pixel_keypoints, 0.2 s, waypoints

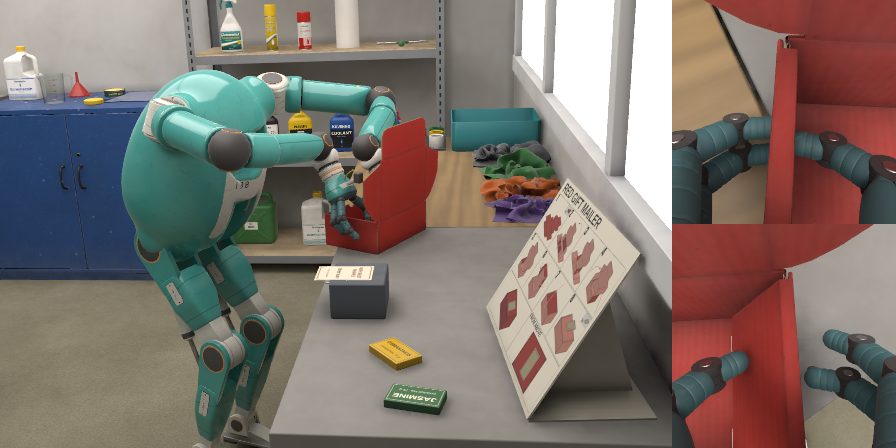R 61 19 1962, 44 89 -8, -61 24 -75, 49, tips 0 -36 138, 12 39 147, -12 22 130. L 207 -8 2125, 55 83 -7, -58 32 -75, 4, tips 0 12 129, 12 -10 129, -12 -9 131. Base. Camera 1463, -4 -95 -30

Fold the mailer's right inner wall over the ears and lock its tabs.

R503449500532510498517519501t500502499i500500499m500500500 L551447503575502504579500501t500483488i500511493m500519488
